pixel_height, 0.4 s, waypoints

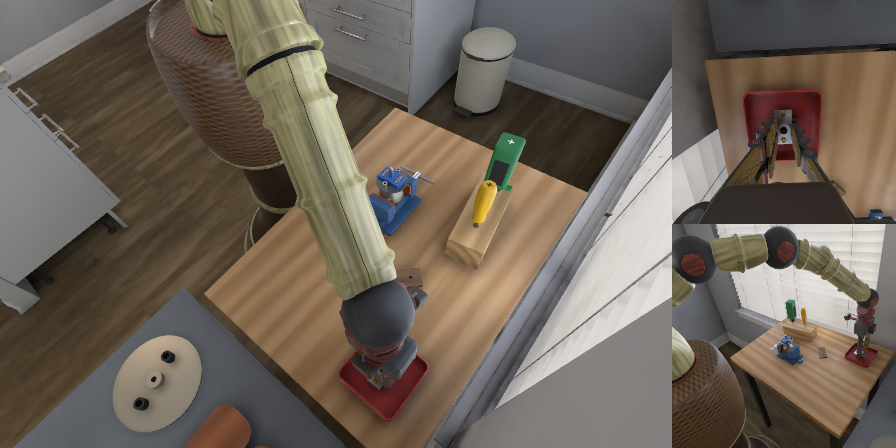R -6 698 155, 0 100 0, -76 0 65, 20. Camera 737, -11 83 54, 99 13 0

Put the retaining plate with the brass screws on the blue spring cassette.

R382359075500500500492
